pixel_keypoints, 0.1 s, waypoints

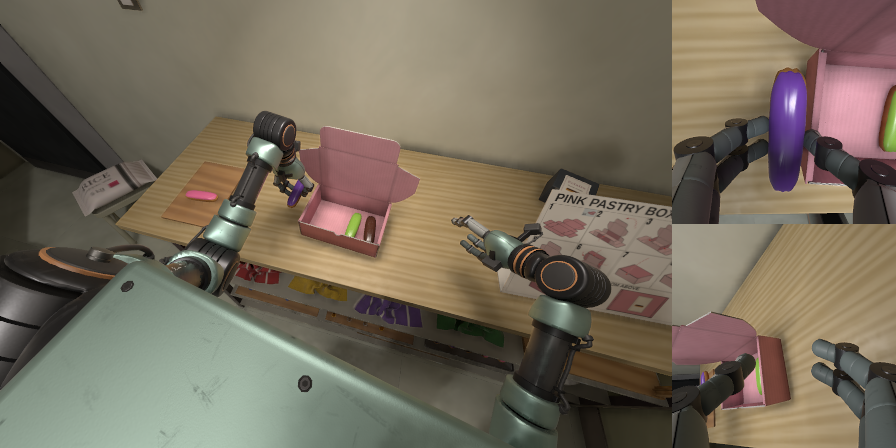R 307 20 611, -25 -30 92, 61 69 39, 49, tips 0 -34 146, 12 32 146, -12 32 146. L -119 -99 762, 5 44 90, 95 26 -18, 27, tips 0 24 145, 12 -20 146, -12 -20 146. Base. Camera 696, 0 -56 -83

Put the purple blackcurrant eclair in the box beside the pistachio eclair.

R669540499619495497632526502t500500500i500500500m500500500 L486428487495466491484463487t500494498i500504499m500504499 B500500500
